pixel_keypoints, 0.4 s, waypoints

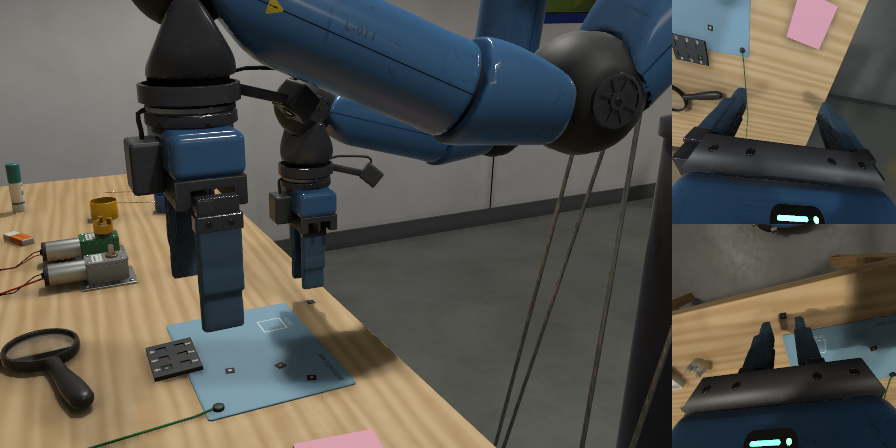R -38 66 874, 0 95 31, 38 29 -88, 29. L -100 46 496, 1 95 31, 41 28 -86, 94. Camera 380, -1 -95 -31

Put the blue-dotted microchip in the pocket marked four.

R470467508468588500475601516 L356354500
